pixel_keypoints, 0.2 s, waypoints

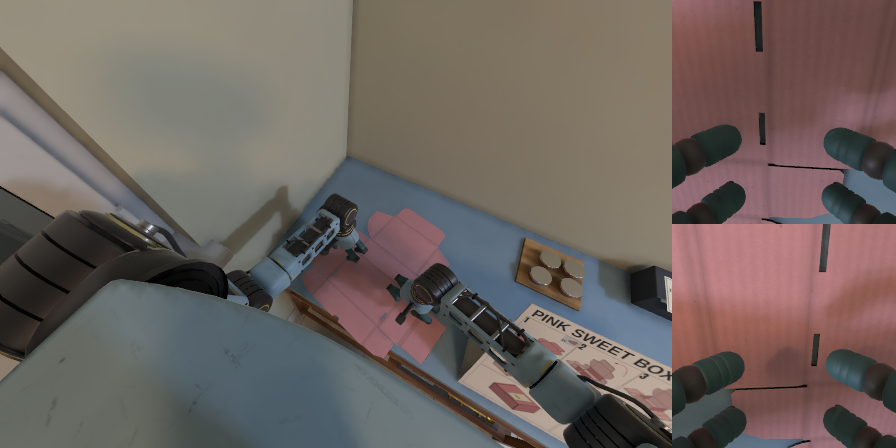R 207 222 725, 0 44 90, -73 -61 30, 40, tips 19 -27 112, 19 29 114, -19 30 115, -19 -29 115. L 31 82 812, 10 52 85, -72 -55 42, 40, tips 19 27 112, 19 -29 115, -19 -30 115, -19 30 115. Base. Head 30 58. Camera 776, 0 -53 -85

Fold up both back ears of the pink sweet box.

R591601503584619510570600504t500502497i500495495m500492494r500507494 L506500517505521513517535516t500498498i500507495m500507495r500493495 B500500500
